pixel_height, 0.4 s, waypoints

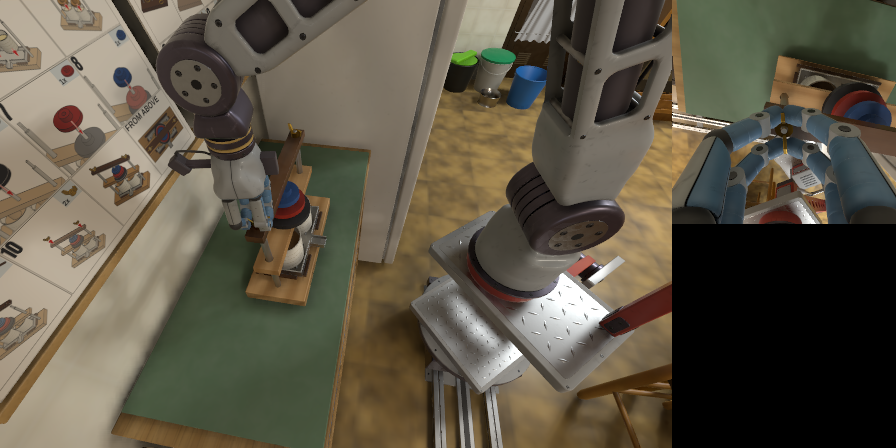R -134 399 322, 0 100 -1, -7 1 100, 0, tips 18 -7 145, 18 6 146, -18 7 145, -18 -6 145. Base. Camera 688, 0 79 61, 100 0 0

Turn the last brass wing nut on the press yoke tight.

R255218291500587499500t500531478i500457465m500457465r500542465
